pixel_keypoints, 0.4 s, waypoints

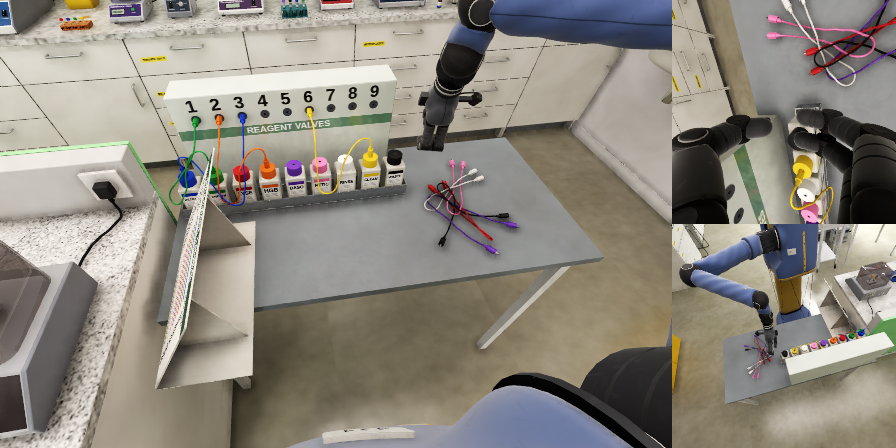R 241 -241 853, 2 28 96, -9 96 -28, 26, tips 0 -25 158, 15 24 160, -15 24 160. Base. Camera 1508, 0 -64 -77

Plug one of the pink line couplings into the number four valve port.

R616314489605349490596371489i500501500m500500500 B500500500
